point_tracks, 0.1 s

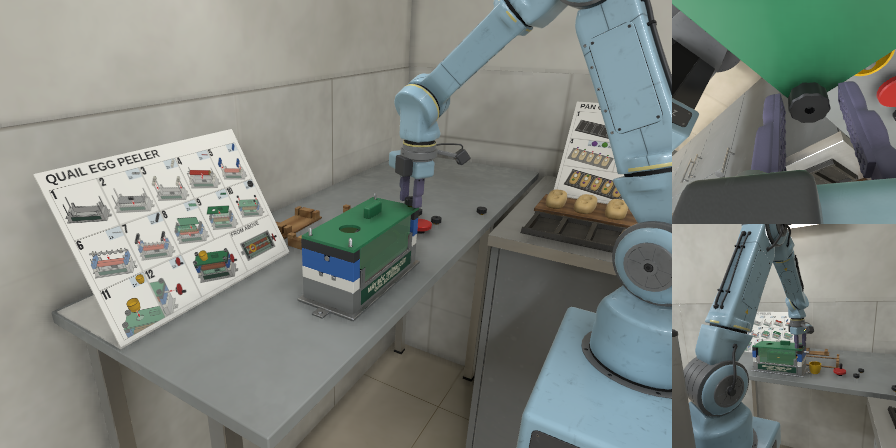R 159 -47 964, 0 92 39, -42 -35 84, 36. Base. Camera 474, 0 -93 -38
0: (418.6, 140.3, 0.918)
1: (422.7, 204.0, 0.941)
2: (407.1, 195.4, 0.988)
base: (0.000, 0.000, 0.000)

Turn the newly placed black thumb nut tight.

0: (420.8, 139.7, 0.922)
1: (429.4, 201.7, 0.952)
2: (405.0, 195.9, 0.984)
